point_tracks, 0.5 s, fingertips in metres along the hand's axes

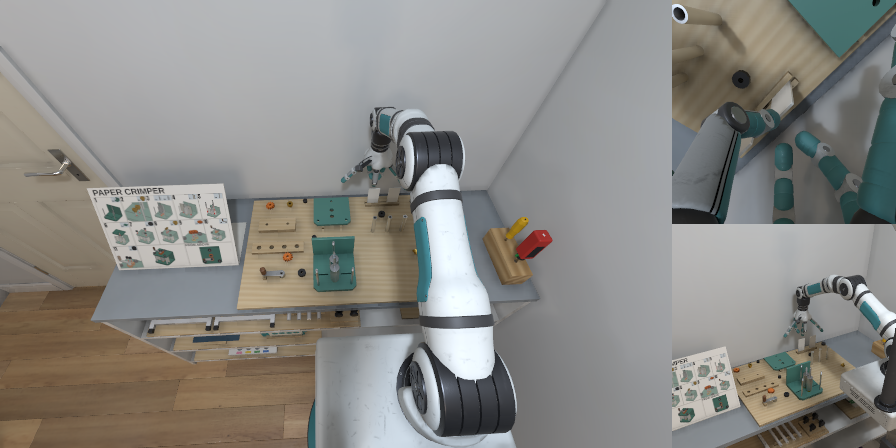R 144 -166 1049, 0 59 81, 16 -80 58, 23, tips 0 -20 147, 113 -37 129, 11 16 147, -12 15 146, -113 -36 129. Base. Camera 905, 0 -59 -81
0: (377.5, 153.2, 0.952)
1: (373.2, 182.6, 1.036)
2: (374.1, 174.6, 1.061)
3 thumb: (0.000, -0.020, 0.147)
4 index: (0.113, -0.037, 0.129)
5 middle: (0.011, 0.016, 0.147)
6 ring: (-0.012, 0.015, 0.146)
7 little: (-0.113, -0.036, 0.129)
base: (0.000, 0.000, 0.000)

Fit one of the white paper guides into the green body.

0: (376.3, 163.1, 0.986)
1: (372.2, 191.0, 1.071)
2: (373.2, 182.8, 1.096)
3 thumb: (0.000, -0.019, 0.146)
5 middle: (0.012, 0.017, 0.147)
6 ring: (-0.012, 0.016, 0.146)
7 little: (-0.112, -0.036, 0.130)
